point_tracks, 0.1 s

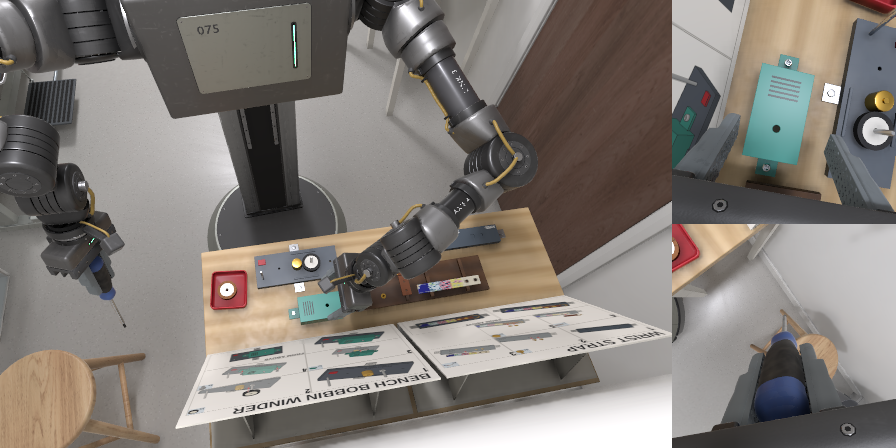R -419 100 774, -4 72 69, -20 67 -71, 29. L -12 160 954, -46 45 77, -17 -89 42, 76. Base. Camera 1002, 5 -44 -90
0: (74.0, 231.4, 0.691)
1: (107.3, 268.8, 0.792)
2: (91.2, 289.8, 0.757)
10: (357.2, 276.9, 0.862)
11: (326.2, 275.5, 0.974)
12: (333.4, 317.5, 0.935)
base: (0.000, 0.000, 0.000)

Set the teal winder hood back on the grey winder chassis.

0: (74.0, 230.9, 0.691)
1: (103.0, 274.1, 0.782)
2: (95.9, 283.3, 0.767)
10: (358.3, 278.7, 0.862)
11: (327.2, 277.4, 0.973)
12: (334.6, 319.4, 0.933)
